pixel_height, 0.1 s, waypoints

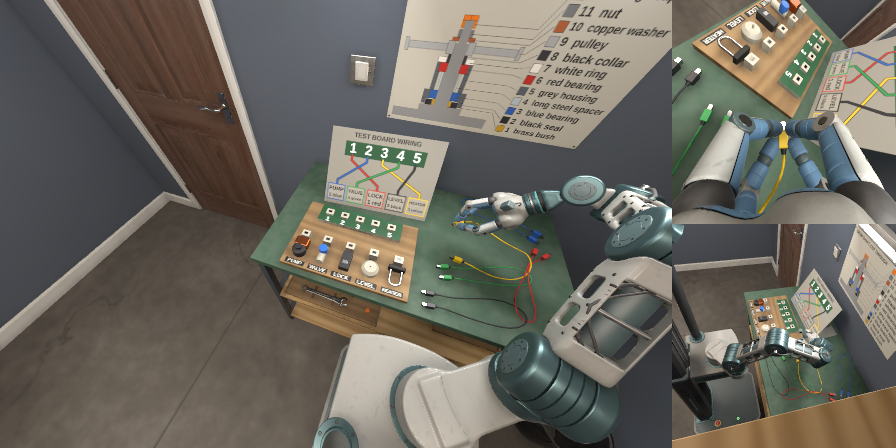R 396 550 437, -66 72 22, 39 9 92, 16, tips 0 -16 155, 15 0 155, 0 19 157, -21 0 157. Base. Head 20 52. Camera 705, 0 79 61, 100 0 0

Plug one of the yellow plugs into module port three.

R454217167516482495485t500499500i501500500m500494498r506500498 B501500500 E498499
